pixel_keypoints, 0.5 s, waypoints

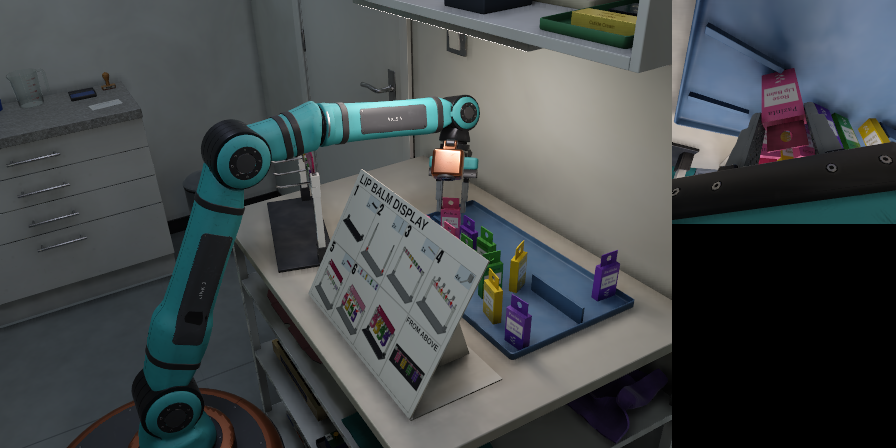R 277 -40 1514, -5 99 9, 96 7 -28, 45. Base. Camera 809, -8 -87 -49

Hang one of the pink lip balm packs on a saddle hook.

R602372484590448482614448487
